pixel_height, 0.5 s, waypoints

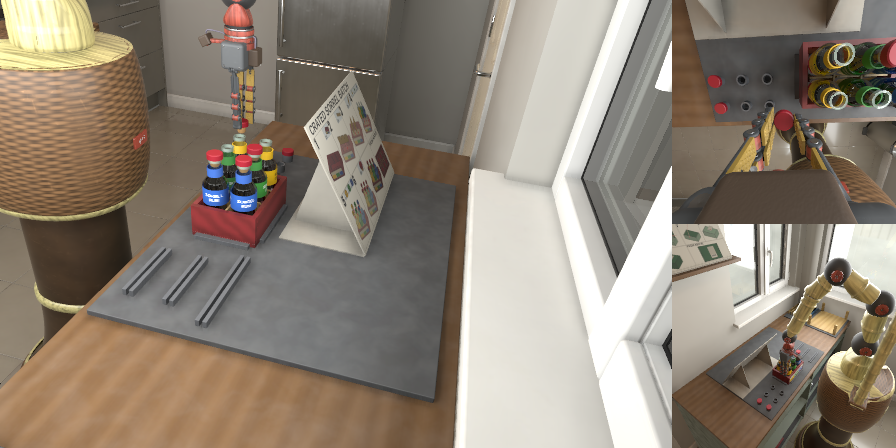R -181 456 1164, 1 100 2, -24 2 -97, 31. Base. Camera 649, 5 53 85, 100 -9 0

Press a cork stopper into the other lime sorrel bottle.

R230110245499500501470
